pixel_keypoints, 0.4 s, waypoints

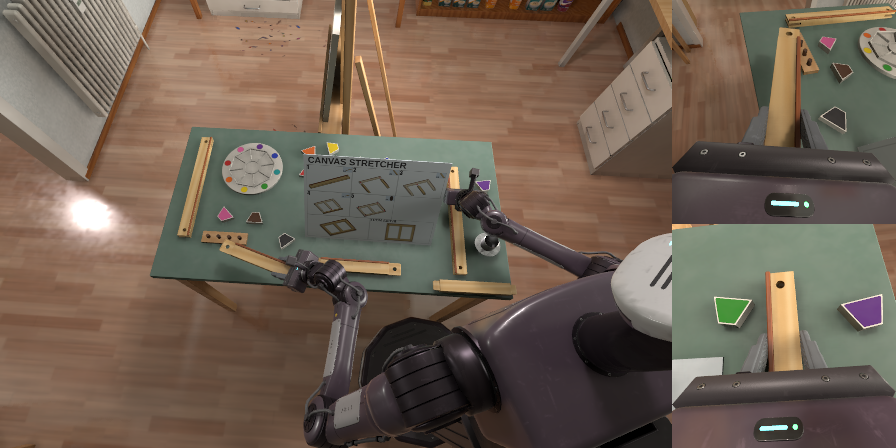R 415 -114 1218, 4 -28 96, 100 5 -2, 40. L -168 129 1032, -74 -3 68, 37 -85 37, 39. Base. Camera 1089, 0 -40 -92

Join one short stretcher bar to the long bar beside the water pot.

R627461500614450499619450500 L508607438492570454479586462 B500500500
